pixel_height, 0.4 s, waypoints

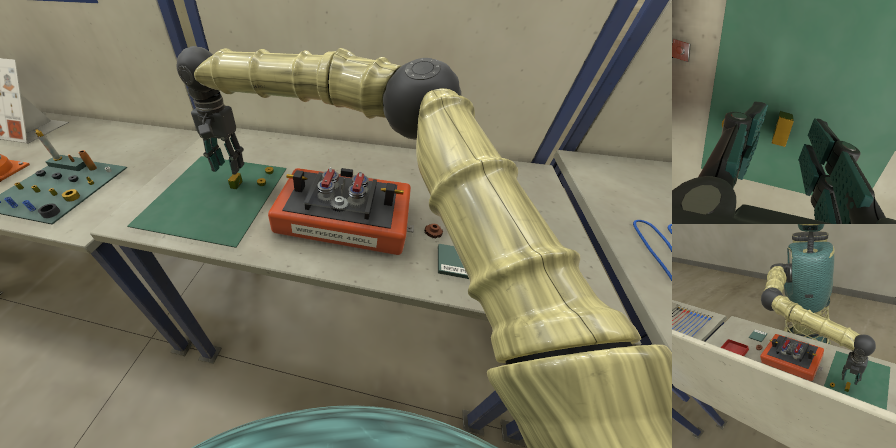R -292 440 690, 1 100 -1, -97 1 24, 46. Base. Head -7 44. Camera 531, 0 70 72, 100 0 0

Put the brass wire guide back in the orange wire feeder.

R227166075501500500500 B500500500
